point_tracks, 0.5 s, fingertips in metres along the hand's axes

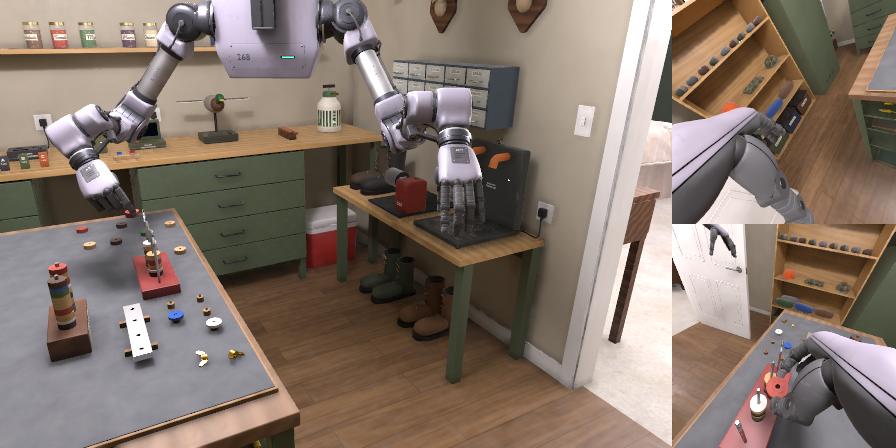R -496 -31 1178, 35 76 55, 49 36 -80, 13, tips 14 27 124, 22 66 125, 5 45 63, -12 43 55, -28 40 51. L 213 -13 953, 0 93 36, 5 -36 93, 96, tips 15 12 123, 26 -105 124, 5 -106 125, -16 -106 122, -40 -102 103. Base. Camera 584, 0 -93 -36
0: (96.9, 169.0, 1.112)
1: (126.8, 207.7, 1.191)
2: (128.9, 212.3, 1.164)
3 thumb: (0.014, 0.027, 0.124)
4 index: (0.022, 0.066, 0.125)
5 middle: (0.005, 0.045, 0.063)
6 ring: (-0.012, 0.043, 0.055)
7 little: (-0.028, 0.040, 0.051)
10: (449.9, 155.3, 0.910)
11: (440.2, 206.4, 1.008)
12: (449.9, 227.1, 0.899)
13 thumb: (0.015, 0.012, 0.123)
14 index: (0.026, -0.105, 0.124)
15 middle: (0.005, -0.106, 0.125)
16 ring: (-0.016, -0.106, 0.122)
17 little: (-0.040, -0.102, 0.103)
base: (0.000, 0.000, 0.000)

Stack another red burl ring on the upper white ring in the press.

0: (100.2, 169.5, 1.115)
1: (130.4, 209.0, 1.189)
2: (131.6, 211.8, 1.172)
3 thumb: (0.017, 0.038, 0.121)
4 index: (0.021, 0.055, 0.122)
6 ring: (-0.012, 0.043, 0.056)
7 little: (-0.027, 0.040, 0.051)
10: (450.0, 155.3, 0.911)
11: (440.1, 206.4, 1.008)
12: (449.9, 227.1, 0.899)
